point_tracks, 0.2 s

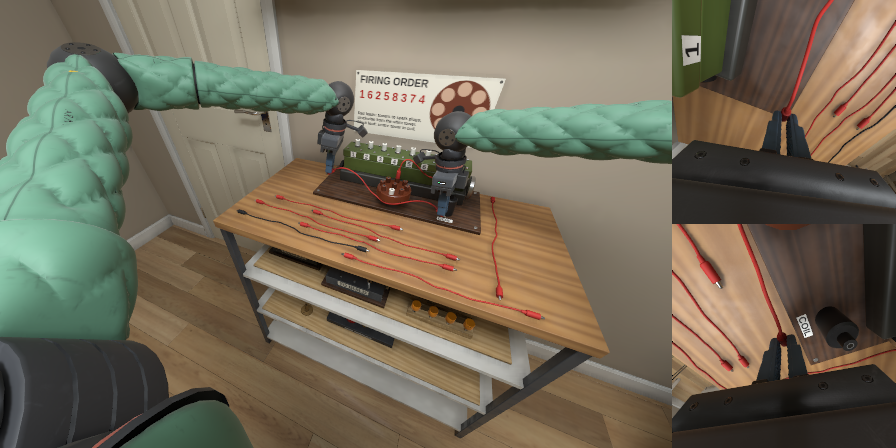R 298 -41 672, 12 81 57, 57 -52 63, 10. L -21 -185 796, -13 75 65, -22 62 -75, 9. Base. Camera 1306, 0 -77 -64
0: (447.9, 167.7, 0.604)
1: (440.0, 211.0, 0.663)
2: (443.1, 205.7, 0.682)
10: (333.0, 130.8, 0.718)
11: (327.5, 168.9, 0.785)
12: (329.6, 165.0, 0.807)
base: (0.000, 0.000, 0.000)

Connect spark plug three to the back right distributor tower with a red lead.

0: (453.5, 162.2, 0.601)
1: (438.2, 203.3, 0.672)
2: (440.7, 200.1, 0.684)
10: (334.2, 120.3, 0.719)
11: (335.0, 159.5, 0.787)
12: (336.0, 156.9, 0.802)
